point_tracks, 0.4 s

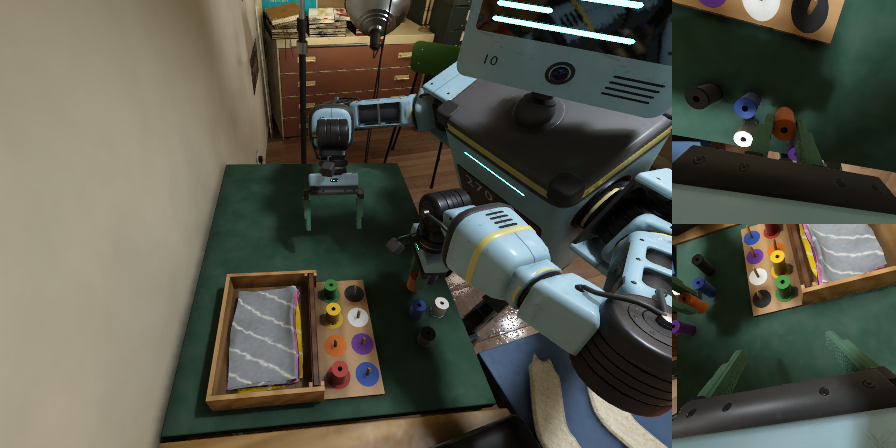R -5 1 767, 1 98 19, -99 3 -11, 110. L 182 121 718, -6 71 70, -9 -71 70, 28. Base. Camera 643, 6 -71 -70
0: (332.0, 172.8, 0.745)
1: (359.4, 222.4, 0.774)
2: (305.6, 224.3, 0.760)
10: (430.4, 241.3, 0.634)
11: (413.0, 268.2, 0.735)
12: (418.8, 286.0, 0.701)
base: (0.000, 0.000, 0.000)

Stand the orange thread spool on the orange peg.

10: (423.5, 236.8, 0.594)
11: (407.8, 271.3, 0.685)
12: (410.2, 279.1, 0.671)
